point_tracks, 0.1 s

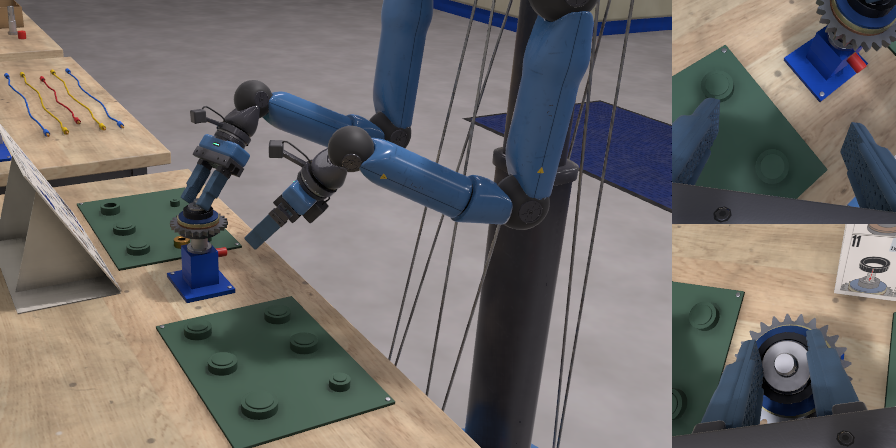R -264 -47 1588, -46 87 -17, -75 -28 60, 35. L -121 7 1471, -65 58 49, 33 -37 87, 94. Base. Camera 782, 3 -92 -40
0: (226.6, 144.0, 1.608)
1: (205.4, 202.1, 1.571)
2: (186.5, 194.3, 1.605)
10: (309.4, 186.0, 1.412)
11: (278.3, 215.1, 1.521)
12: (252.4, 239.5, 1.422)
base: (0.000, 0.000, 0.000)

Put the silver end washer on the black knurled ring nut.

0: (226.6, 143.9, 1.608)
1: (209.0, 203.4, 1.565)
2: (182.9, 192.7, 1.611)
